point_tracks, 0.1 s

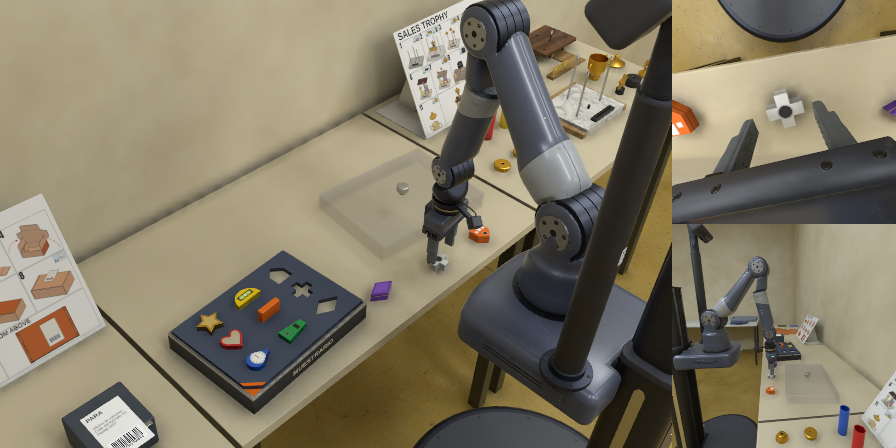R 233 55 1759, -2 76 65, -61 50 -61, 64. Base. Camera 1232, 2 -76 -65
0: (446.0, 206.3, 1.680)
1: (449.7, 238.1, 1.784)
2: (429.6, 258.0, 1.733)
base: (0.000, 0.000, 0.000)

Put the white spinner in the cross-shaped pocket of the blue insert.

0: (445.6, 207.2, 1.682)
1: (449.3, 238.8, 1.786)
2: (429.2, 258.7, 1.735)
